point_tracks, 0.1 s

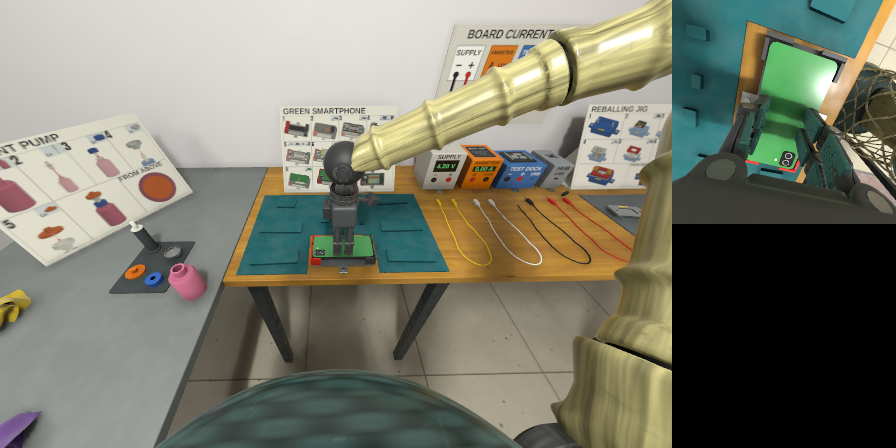R 18 47 607, 0 73 68, 2 68 -73, 45. Head -3 43. Camera 1319, 0 -73 -68
0: (342.7, 205.9, 0.525)
1: (341.2, 231.9, 0.631)
2: (342.1, 249.8, 0.583)
head: (-0.052, 0.750)

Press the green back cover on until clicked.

0: (342.8, 209.4, 0.533)
1: (341.3, 234.8, 0.638)
2: (342.2, 252.2, 0.592)
